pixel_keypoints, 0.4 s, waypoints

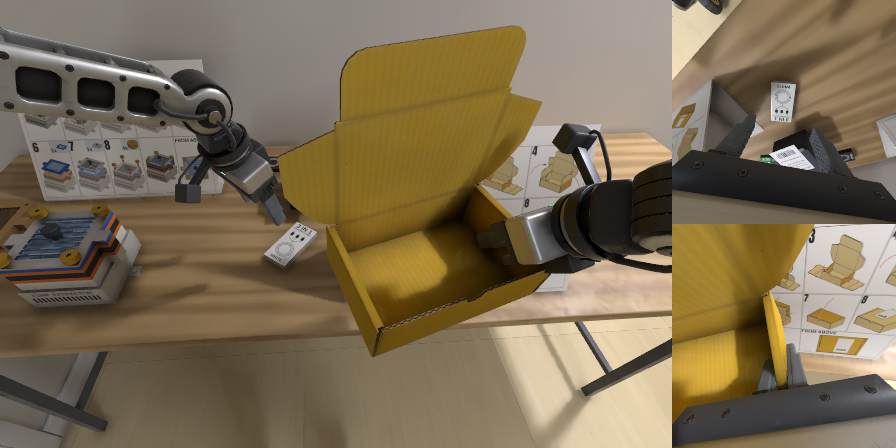R 211 19 428, -20 14 97, 94 -26 23, 9. L -128 -32 552, 17 54 82, -73 -49 47, 76. Base. Head -2 47. Camera 532, 0 -68 -73

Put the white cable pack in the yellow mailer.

R737500500647522501662516499 L428436621430479595468510616 B500500500
